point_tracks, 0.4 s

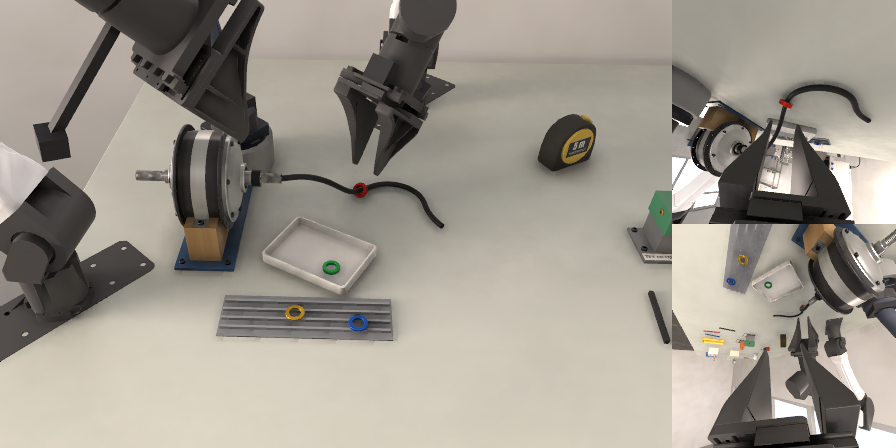R -100 -91 550, 57 33 75, -61 -44 66, 42. L 42 -79 775, -44 88 15, 79 46 -40, 30. Camera 491, 0 -76 -65
0: (109.8, 49.1, 0.460)
1: (240.8, 133.3, 0.530)
2: (206.8, 110.8, 0.571)
10: (411.8, 72.8, 0.757)
11: (384.4, 168.8, 0.765)
12: (352.2, 152.1, 0.785)

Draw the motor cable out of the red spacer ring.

0: (109.6, 49.0, 0.460)
1: (240.8, 133.2, 0.530)
2: (206.7, 110.7, 0.571)
10: (414.5, 81.9, 0.758)
11: (381.9, 176.0, 0.770)
12: (354.2, 158.2, 0.797)
